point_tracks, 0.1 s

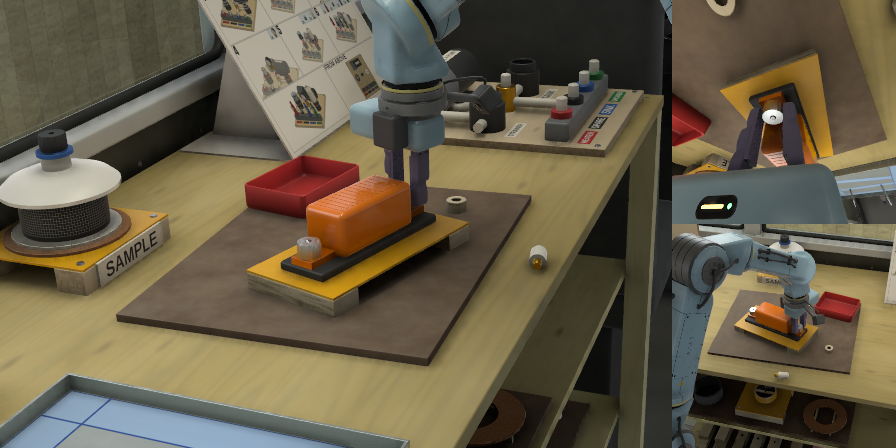R 83 -34 1143, 5 92 38, 65 26 -71, 23. Camera 1331, -6 -92 -38
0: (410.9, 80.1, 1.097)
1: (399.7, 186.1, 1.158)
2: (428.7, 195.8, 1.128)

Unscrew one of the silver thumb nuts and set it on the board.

0: (412.9, 78.6, 1.102)
1: (399.3, 187.0, 1.156)
2: (433.5, 190.5, 1.141)
